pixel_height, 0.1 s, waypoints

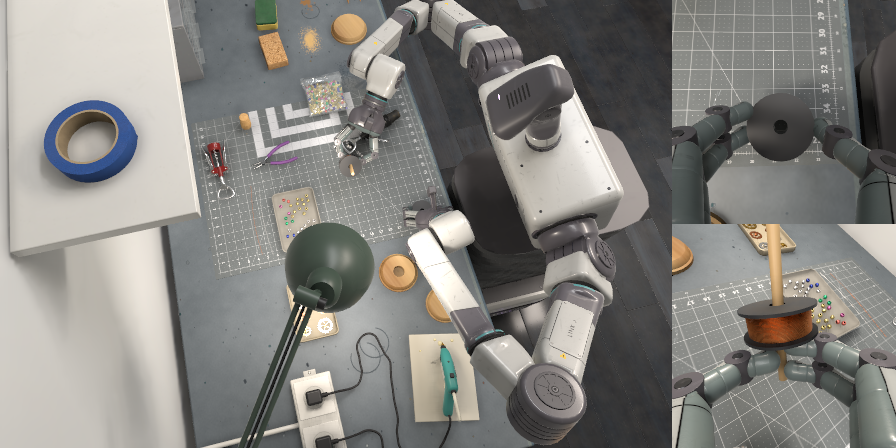R 39 1118 574, -38 58 -72, -92 -28 27, 2, tips 0 -12 129, 12 7 132, -12 7 132. L 232 1166 458, -8 84 53, 99 -1 17, 48, tips 0 32 145, 12 -33 147, -12 -34 146. Camera 1222, 1 94 34, 100 -1 0

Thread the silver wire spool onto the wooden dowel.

R348161104500500500499t500509493i500495498m500495498 L418205092512490497486t500488498i500512498m500507499
